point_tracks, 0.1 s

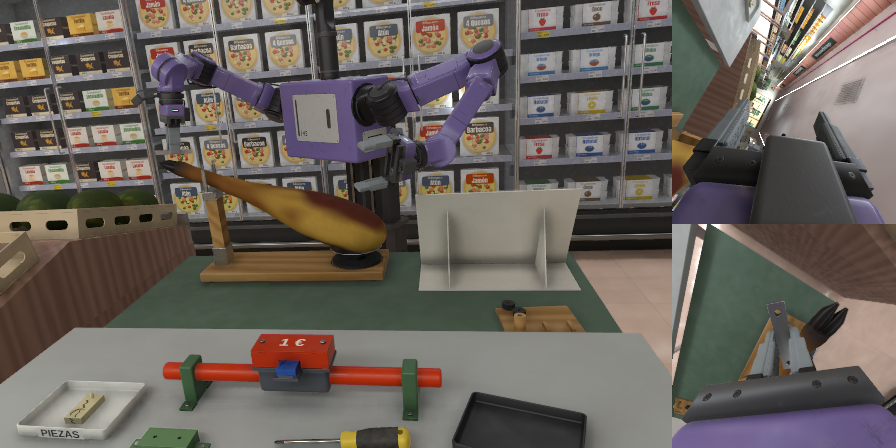R -450 -206 1473, -2 97 25, -48 -23 85, 19. L 61 -128 1197, -89 23 -39, 5 -81 -59, 94. Base. Camera 1383, -9 -95 -29
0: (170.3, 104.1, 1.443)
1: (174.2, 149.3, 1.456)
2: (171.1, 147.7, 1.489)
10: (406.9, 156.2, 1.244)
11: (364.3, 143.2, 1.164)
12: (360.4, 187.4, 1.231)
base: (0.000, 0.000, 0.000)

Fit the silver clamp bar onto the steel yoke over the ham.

0: (176.3, 100.1, 1.454)
1: (181.3, 144.5, 1.477)
2: (178.2, 144.0, 1.492)
10: (406.9, 156.2, 1.244)
11: (364.2, 143.2, 1.164)
12: (360.3, 187.4, 1.231)
